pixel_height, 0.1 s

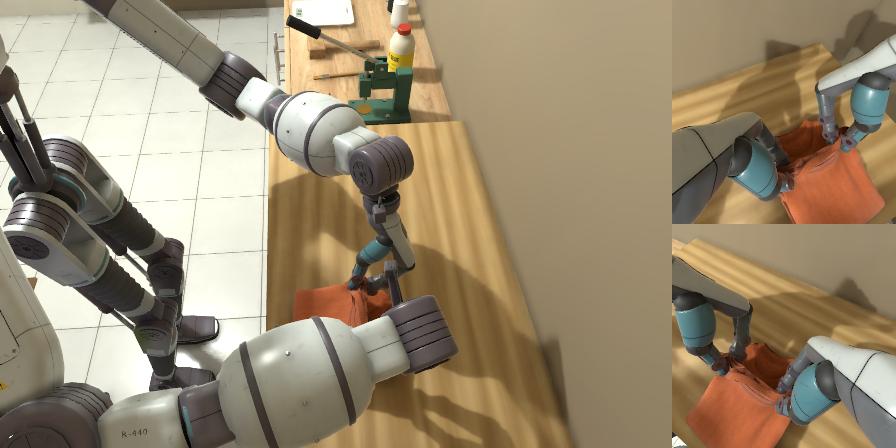R 62 828 362, -61 77 19, 79 57 23, 0, tips 19 44 153, 29 62 154, 7 64 155. L 52 827 479, -55 78 -31, -83 -56 7, 2, tips 21 -42 154, 30 -64 155, 6 -64 154. Base. Camera 922, 0 80 60, 100 0 0

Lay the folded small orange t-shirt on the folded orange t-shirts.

R372344089500500503500t507532487i499481491m500489495 L365286090500500503498t504465486i499523490m501509495 B500500500
